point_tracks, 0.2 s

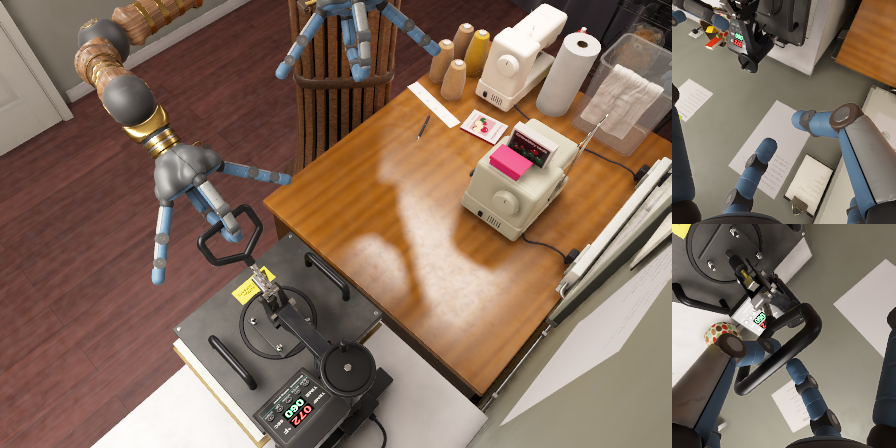R -190 16 905, 56 79 24, 44 -4 -90, 17, tips 0 -18 179, 146 0 158, 0 18 179, -146 0 157. L 46 -287 931, 16 97 19, -14 -17 98, 32, tips 0 26 179, 146 0 157, 0 -26 179, -146 0 157. Camera 2146, 0 -52 -85
0: (188.8, 178.0, 0.876)
1: (227.9, 232.3, 0.922)
2: (233.1, 231.8, 0.889)
3: (0.000, -0.018, 0.179)
4: (0.146, 0.000, 0.158)
5: (0.000, 0.018, 0.179)
6: (-0.146, 0.000, 0.157)
10: (349.9, 1.6, 0.908)
11: (357.2, 71.1, 0.956)
12: (362.5, 67.4, 0.905)
13: (0.000, 0.026, 0.179)
14: (0.146, 0.000, 0.157)
15: (0.000, -0.026, 0.179)
16: (-0.146, 0.000, 0.157)

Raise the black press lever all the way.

0: (192.8, 180.0, 0.862)
1: (232.5, 235.1, 0.905)
2: (237.2, 234.7, 0.876)
3: (0.000, -0.013, 0.178)
4: (0.146, 0.000, 0.157)
5: (0.000, 0.017, 0.179)
6: (-0.145, 0.000, 0.158)
10: (349.9, 1.6, 0.908)
11: (357.3, 71.1, 0.956)
12: (362.5, 67.3, 0.906)
15: (0.000, -0.025, 0.179)
16: (-0.146, 0.000, 0.158)
